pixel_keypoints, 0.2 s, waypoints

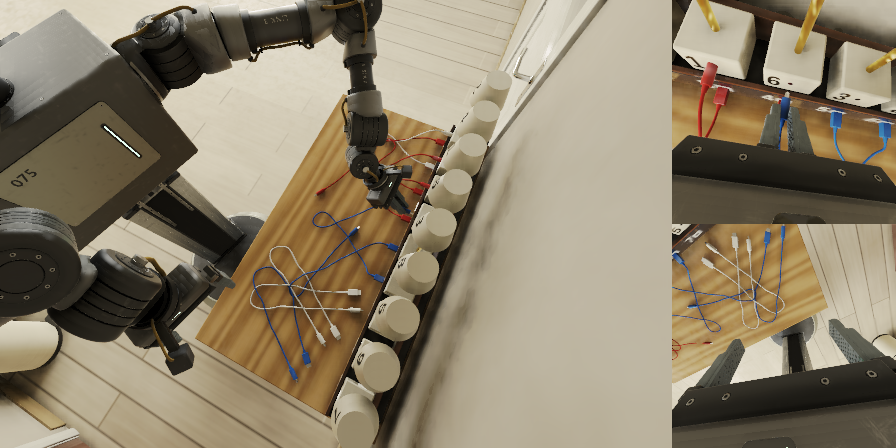R -229 145 510, 4 34 94, -67 71 -23, 110. L 189 -47 853, 61 52 59, -45 85 -29, 11. Camera 1728, -4 -34 -94

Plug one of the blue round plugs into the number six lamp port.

R324616500394584500336671500 L543437499564479501566470498
